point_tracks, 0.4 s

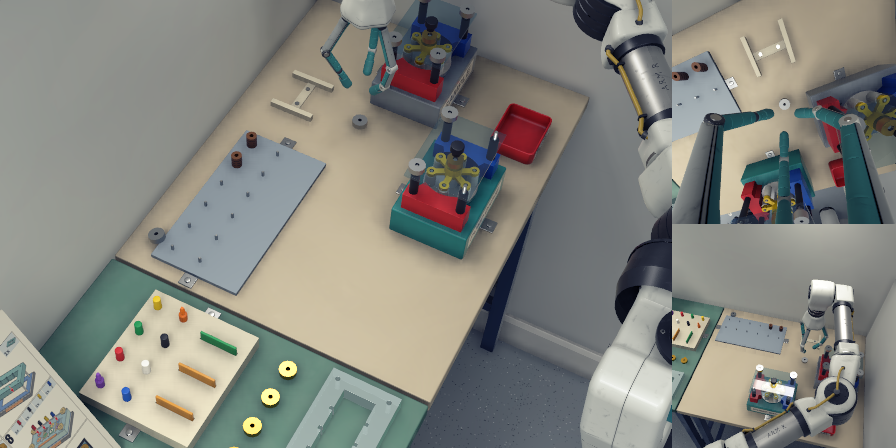R 44 -239 1859, -3 61 79, 98 -14 15, 37, tips 0 -24 199, 22 13 200, -21 13 199. Base. Camera 1439, 4 -60 -80
0: (365.7, 25.0, 1.764)
1: (345.1, 81.2, 1.855)
2: (378.2, 77.0, 1.863)
3: (0.000, -0.024, 0.199)
4: (0.022, 0.013, 0.200)
5: (-0.021, 0.013, 0.199)
base: (0.000, 0.000, 0.000)

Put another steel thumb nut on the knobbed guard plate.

0: (364.4, 52.8, 1.811)
1: (344.7, 108.5, 1.898)
2: (374.9, 99.7, 1.914)
5: (-0.021, 0.012, 0.199)
